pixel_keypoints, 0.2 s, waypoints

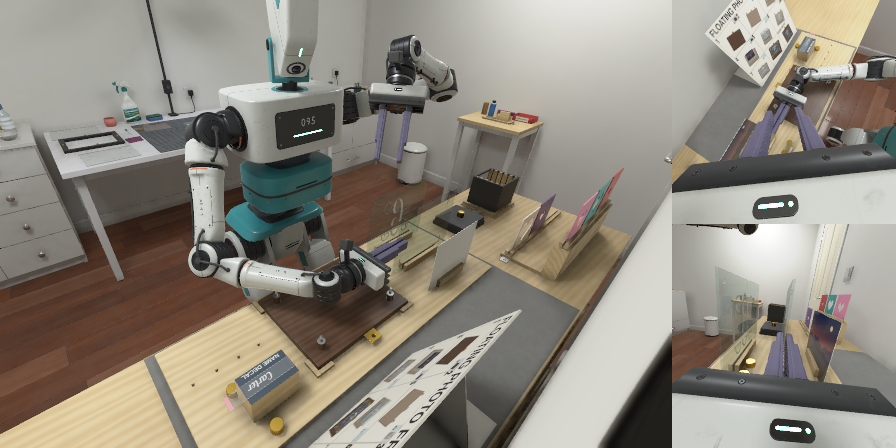R 174 54 881, 75 -34 57, 66 42 -62, 4. L 124 -160 779, -16 99 -5, -97 -15 19, 40. Base. Camera 626, 3 -84 -53

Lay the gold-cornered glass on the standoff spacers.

R533550490561521488566525494 L559325500 B500500500
